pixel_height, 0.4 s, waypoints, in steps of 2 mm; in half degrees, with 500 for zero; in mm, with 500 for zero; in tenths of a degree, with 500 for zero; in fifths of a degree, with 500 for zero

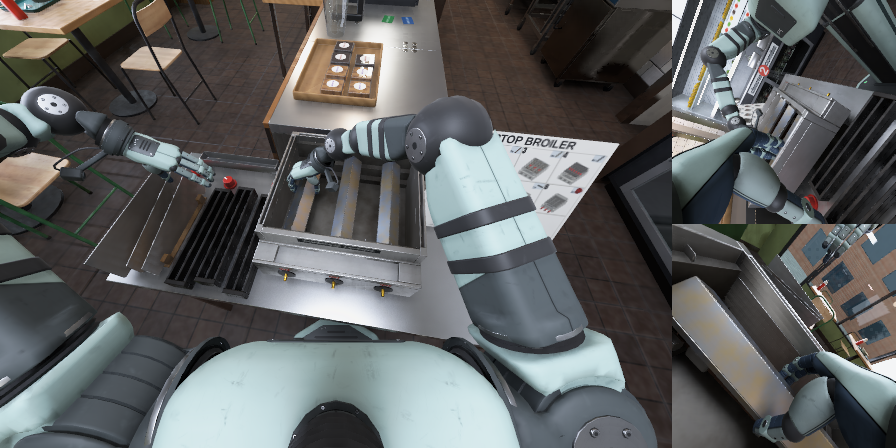R -91 531 418, -2 100 1, -98 -2 17, 51, tips 12 5 105, 19 69 106, 4 69 105, -8 37 47. L -333 392 334, 11 98 16, -98 9 16, 81, tips 13 10 103, 18 -89 104, 3 -89 105, -11 -90 102. Base. Head 0 60. Camera 1387, 0 87 49, 100 0 0

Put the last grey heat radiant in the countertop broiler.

R305191422500500500485t503541489i499478496m500479494r500500500 L187180498500500500500 B500500500
